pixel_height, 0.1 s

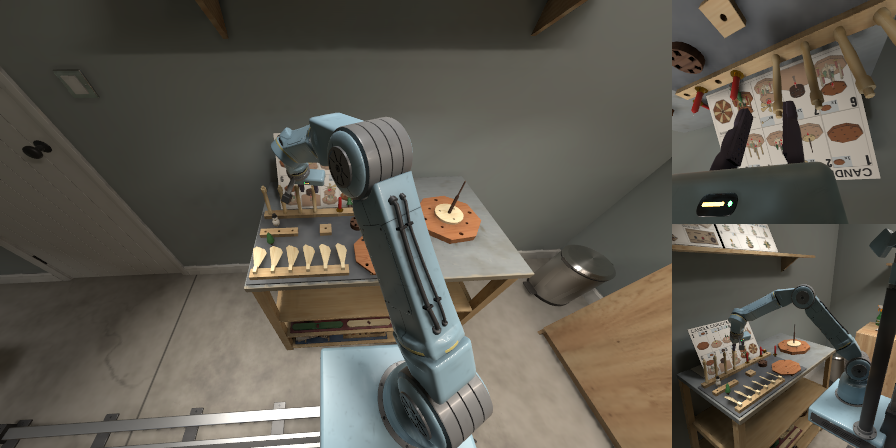R -109 476 606, 5 94 33, -99 0 13, 37. Base. Camera 661, 0 73 68, 100 0 0

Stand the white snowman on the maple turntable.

R288195155505504499500 B500500500
